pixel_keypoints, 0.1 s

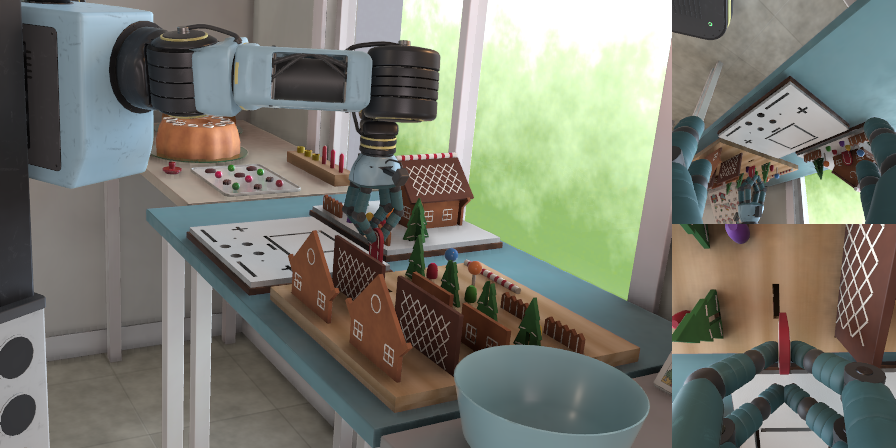R 60 12 1440, -6 96 29, -89 8 -45, 2, tips 19 -9 131, 19 9 131, -19 6 130, -19 -6 130. L -404 -212 1646, 46 88 12, 30 -28 91, 112, tips 19 66 131, 19 -66 131, -19 -66 131, -19 66 131. Base. Camera 1352, 6 -96 -29

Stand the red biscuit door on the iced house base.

R512386526512487524503489526t500510496i500484492m500487493r500513493 L260251501 B500500500
